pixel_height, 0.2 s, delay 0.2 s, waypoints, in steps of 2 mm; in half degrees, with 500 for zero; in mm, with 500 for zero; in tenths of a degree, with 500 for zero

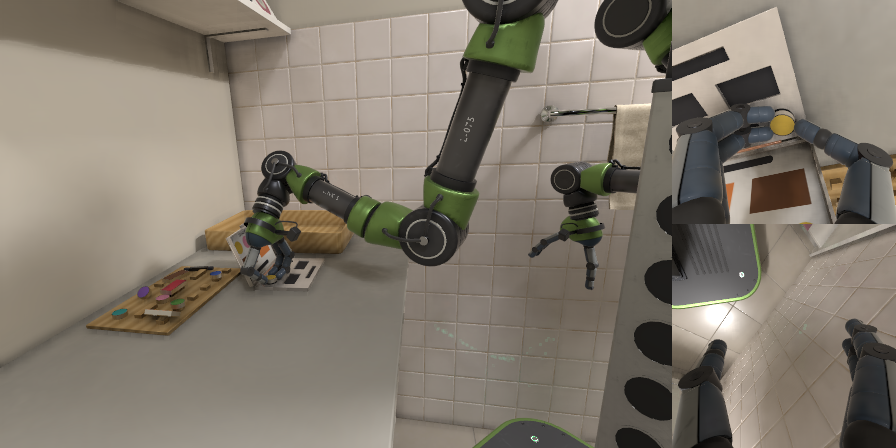R 568 392 889, -17 95 26, -52 -31 79, 126, tips 0 -75 146, 12 74 147, -12 74 147. L -159 319 726, 0 100 0, -54 0 -84, 19, tips 0 19 129, 12 -17 131, -12 -18 131. Base. Camera 1130, -1 26 96, 100 5 0

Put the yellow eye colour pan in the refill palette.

R560266369500499500500i500500500m500500500 L269281404500500499502t500502500i500498500m500498500 B500500499
